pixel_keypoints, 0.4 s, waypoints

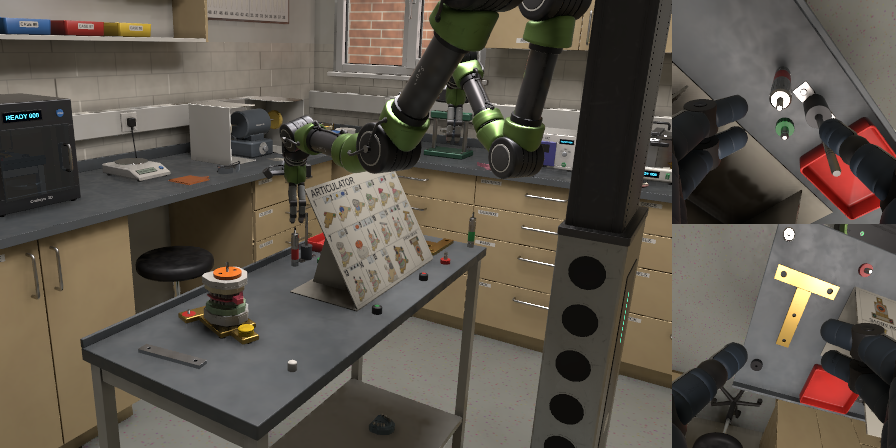R 340 -258 1759, -2 96 29, -15 29 -95, 48, tips 0 -33 145, 12 32 147, -12 32 146. L -109 -27 1609, -2 96 27, -21 -27 94, 47, tips 0 32 145, 12 -32 146, -12 -32 146. Base. Camera 590, 2 -96 -29

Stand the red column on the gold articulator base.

R618305500614364502615369497t500500500i500500500m500500500 L458441507458502503460511512t500491500i500508500m500507500 B500500500
